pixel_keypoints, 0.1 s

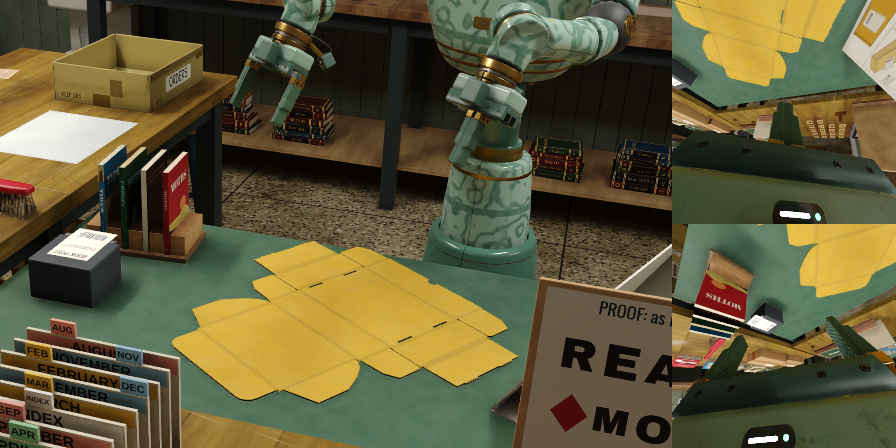R -138 -202 1697, -44 90 4, 65 35 -67, 110. L 187 -102 1478, -44 90 3, 66 34 -67, 0. Base. Camera 839, 5 -91 -41

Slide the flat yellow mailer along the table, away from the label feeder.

R450235501399312501443341501 L654292501625401500614394502 B506523495
